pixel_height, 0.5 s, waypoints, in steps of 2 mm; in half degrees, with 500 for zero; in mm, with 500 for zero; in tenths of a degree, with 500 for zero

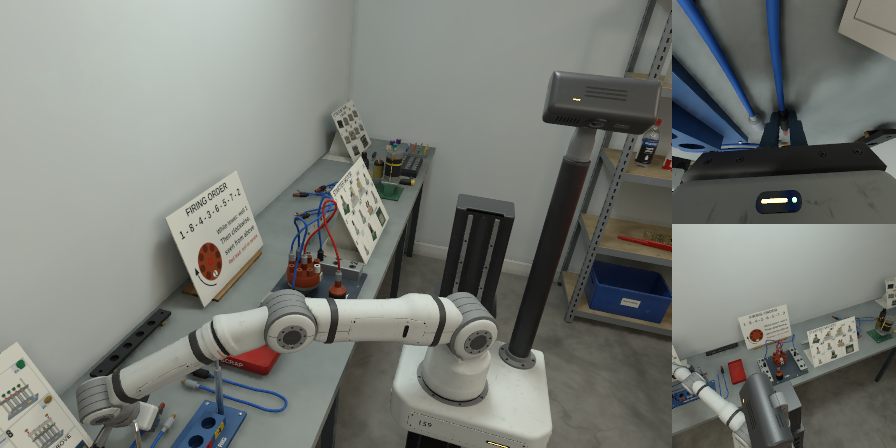R -363 901 753, 14 84 53, -97 0 26, 13. Base. Camera 1716, 3 45 89, 100 -6 0

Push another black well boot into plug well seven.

R138396443458508524487 B500500500
